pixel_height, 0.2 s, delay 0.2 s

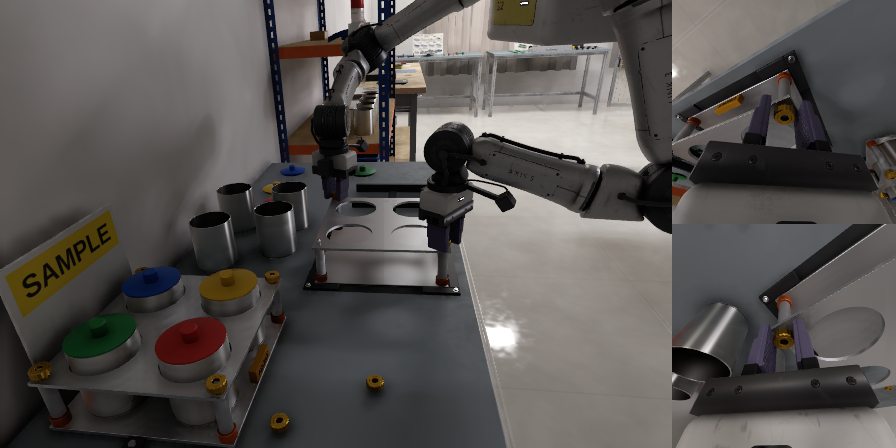R -20 371 971, 0 100 0, 84 1 -54, 24. L 180 370 703, 1 100 0, -72 1 -70, 32. Base. Camera 471, -2 42 91, 100 5 0

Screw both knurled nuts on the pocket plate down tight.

R335192101500500500495 L443238101500500500487 B500500500
